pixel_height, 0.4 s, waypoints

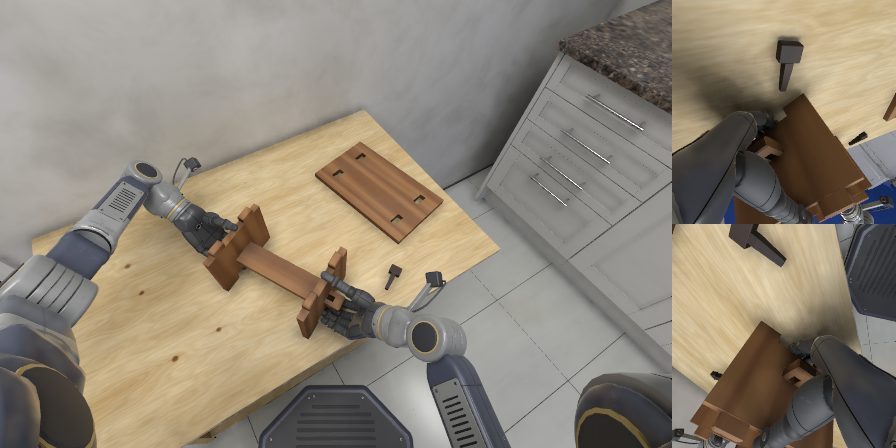R -16 610 241, -85 2 53, 2 100 0, 96, tips 16 -14 122, 21 115 120, 4 113 123, -13 113 120, -28 103 103. L -202 609 346, 88 -6 -46, -6 -100 2, 96, tips 16 14 122, 21 -115 119, 4 -113 122, -12 -113 119, -28 -105 102. Base. Head 0 57. Camera 689, 0 84 54, 100 0 0

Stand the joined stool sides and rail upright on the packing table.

R326288079500500500500t499488494i500509492m500513489r500508493l501507494 L241242080500500499499t499516491i500489492m500486489r500494495l500489491
